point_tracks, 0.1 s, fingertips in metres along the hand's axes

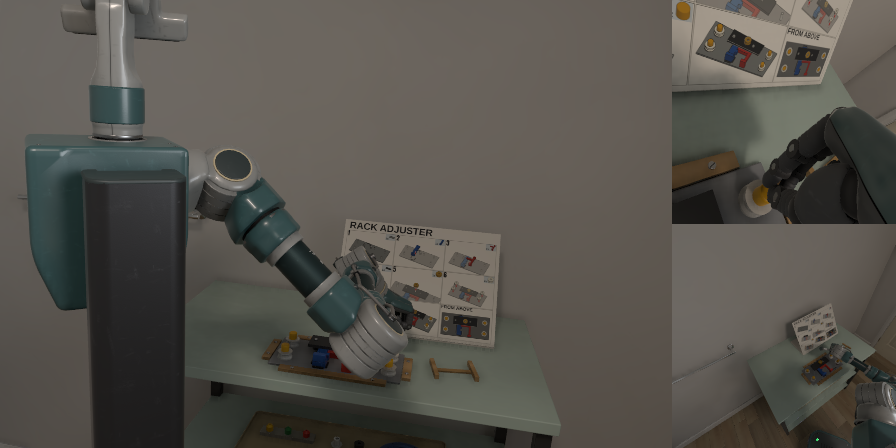R 128 261 1319, 0 96 27, 86 -14 48, 0, tips 15 42 124, 24 51 126, 7 52 125, -10 40 64, -22 40 57. Base. Camera 1478, 7 -97 -23
0: (391.0, 287.0, 1.286)
1: (386.3, 335.9, 1.314)
2: (393.3, 333.9, 1.324)
3 thumb: (0.015, 0.042, 0.124)
4 index: (0.024, 0.051, 0.126)
5 middle: (0.007, 0.052, 0.125)
6 ring: (-0.010, 0.040, 0.064)
7 little: (-0.022, 0.040, 0.057)
base: (0.000, 0.000, 0.000)

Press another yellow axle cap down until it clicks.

0: (395.4, 287.2, 1.288)
1: (390.9, 336.1, 1.316)
2: (397.9, 334.0, 1.325)
4 index: (0.023, 0.050, 0.125)
5 middle: (0.007, 0.051, 0.124)
7 little: (-0.021, 0.040, 0.057)
